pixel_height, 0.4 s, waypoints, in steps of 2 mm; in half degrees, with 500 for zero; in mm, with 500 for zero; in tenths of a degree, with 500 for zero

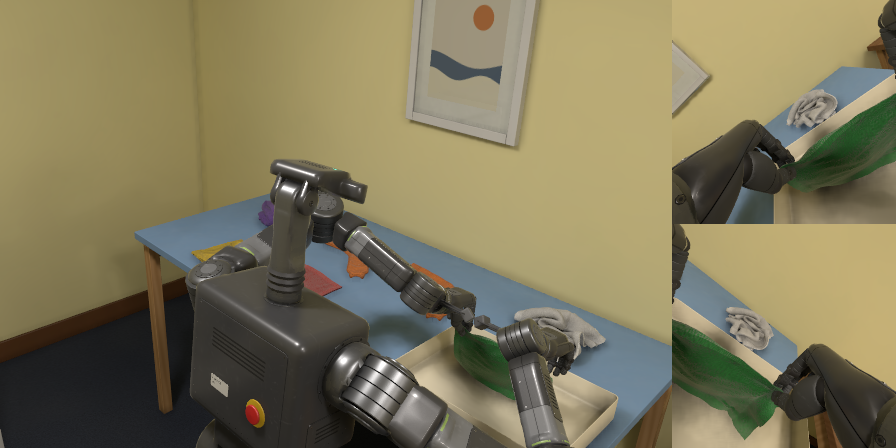R 474 810 1136, 24 94 24, 67 -34 66, 0, tips 17 34 124, 22 50 125, 5 48 125, -12 47 122, -27 49 110. L 329 809 1281, 24 94 24, -67 34 -66, 1, tips 17 -35 125, 22 -52 126, 6 -50 126, -12 -47 122, -28 -49 109. Base. Camera 1721, 1 40 92, 100 -3 0

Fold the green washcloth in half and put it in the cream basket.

R545361461500500499500t502531486i496481491m500492495r500501500l500500500 L464322461501500499499t502467485i496521490m499510495r500499500l500499500 B500500500
